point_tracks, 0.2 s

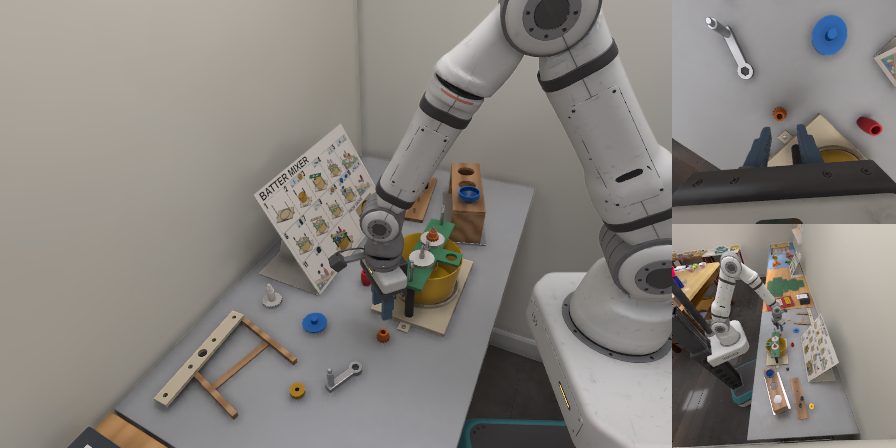R 93 165 855, 6 80 60, -34 -55 76, 34. Base. Camera 741, -7 -80 -60
0: (381.7, 260.6, 0.784)
1: (386.9, 314.6, 0.835)
2: (375.6, 296.0, 0.876)
base: (0.000, 0.000, 0.000)

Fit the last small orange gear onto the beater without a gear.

0: (382.2, 279.0, 0.800)
1: (386.8, 330.9, 0.852)
2: (377.5, 311.3, 0.894)
